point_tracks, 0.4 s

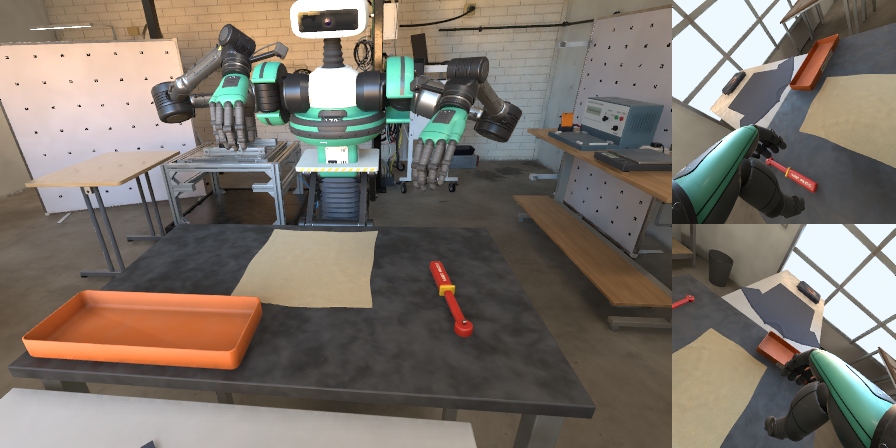R -197 -185 780, 9 90 42, -9 43 -90, 62, tips 15 9 124, 21 85 126, 4 85 125, -12 85 122, -27 89 109. L 194 -97 732, 5 90 43, 63 -36 68, 72, tips 15 -5 125, 21 -91 126, 4 -93 125, -12 -91 122, -28 -92 108. Base. Camera 438, -4 -91 -42
0: (233.7, 80.1, 0.730)
1: (250.8, 134.9, 0.817)
2: (238.9, 142.9, 0.743)
3: (0.015, 0.009, 0.124)
4: (0.021, 0.085, 0.126)
5: (0.004, 0.085, 0.125)
6: (-0.012, 0.085, 0.122)
7: (-0.027, 0.089, 0.109)
10: (433.5, 115.9, 0.680)
11: (438.9, 170.1, 0.764)
12: (418.5, 182.3, 0.701)
13: (0.015, -0.005, 0.125)
14: (0.021, -0.091, 0.126)
15: (0.004, -0.093, 0.125)
16: (-0.012, -0.091, 0.122)
17: (-0.028, -0.092, 0.108)
base: (0.000, 0.000, 0.000)

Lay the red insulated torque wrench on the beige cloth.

0: (213.8, 126.8, 0.739)
1: (233.8, 176.4, 0.822)
2: (223.8, 186.7, 0.758)
3: (0.015, 0.014, 0.125)
4: (0.021, 0.080, 0.126)
5: (0.004, 0.081, 0.125)
6: (-0.012, 0.080, 0.122)
7: (-0.028, 0.082, 0.109)
10: (444.2, 164.7, 0.664)
11: (457.0, 218.6, 0.729)
12: (419.8, 226.9, 0.702)
14: (0.021, -0.089, 0.126)
15: (0.004, -0.088, 0.125)
16: (-0.012, -0.089, 0.122)
17: (-0.028, -0.091, 0.109)
